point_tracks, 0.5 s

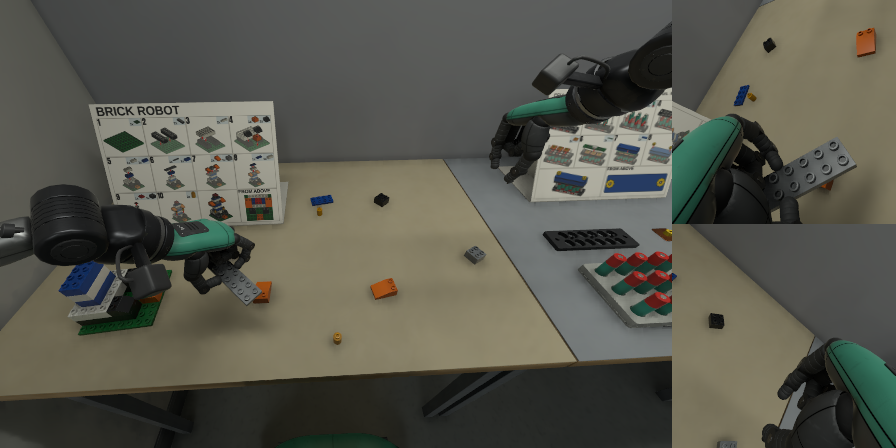R 290 -96 442, 0 71 70, -14 -70 70, 15, tips 15 26 124, 15 68 126, 6 44 75, -10 40 66, -21 39 60. L -183 88 438, 0 71 70, -63 55 -55, 16, tips 17 -25 107, 17 -67 108, 6 -45 62, -10 -43 56, -22 -42 51. Base. Head -2 40. Camera 486, 0 -71 -71
0: (542.2, 93.3, 0.358)
1: (508.6, 173.0, 0.430)
2: (496.5, 162.0, 0.454)
3: (0.015, 0.026, 0.124)
4: (0.015, 0.068, 0.126)
5: (0.006, 0.044, 0.075)
6: (-0.010, 0.040, 0.066)
7: (-0.021, 0.039, 0.060)
10: (202.8, 224.9, 0.354)
11: (219.4, 281.3, 0.428)
12: (237.4, 267.4, 0.448)
13: (0.017, -0.025, 0.107)
14: (0.017, -0.067, 0.108)
15: (0.006, -0.045, 0.062)
16: (-0.010, -0.043, 0.056)
17: (-0.022, -0.042, 0.051)
base: (0.000, 0.000, 0.000)
head: (-0.037, 0.694)

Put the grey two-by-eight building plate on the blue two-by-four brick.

0: (542.3, 93.4, 0.358)
1: (508.7, 173.0, 0.430)
2: (496.6, 162.0, 0.455)
3: (0.015, 0.025, 0.124)
5: (0.006, 0.043, 0.075)
6: (-0.010, 0.041, 0.066)
10: (100.4, 214.4, 0.333)
11: (141.0, 271.5, 0.413)
12: (155.6, 265.7, 0.421)
13: (0.018, -0.033, 0.104)
14: (0.019, -0.057, 0.104)
16: (-0.010, -0.042, 0.057)
